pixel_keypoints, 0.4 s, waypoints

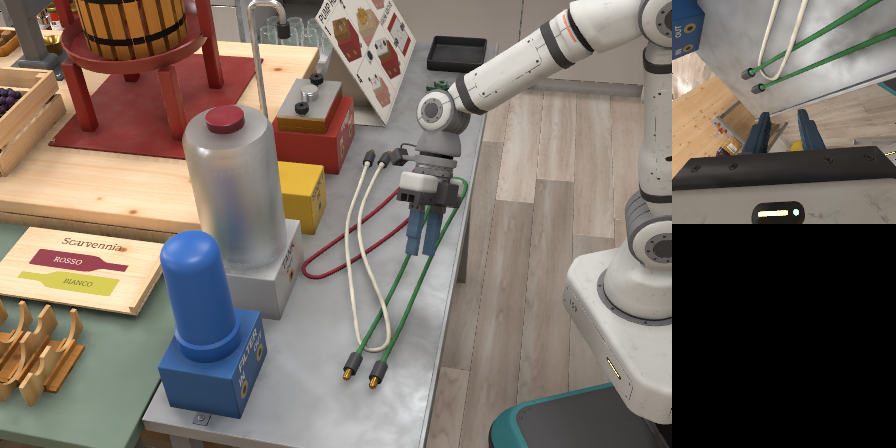R 141 40 1293, -15 98 9, 70 5 71, 34. Base. Camera 1846, -6 -76 -65

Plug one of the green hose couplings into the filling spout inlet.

R582449474571563478576553489 B500500500
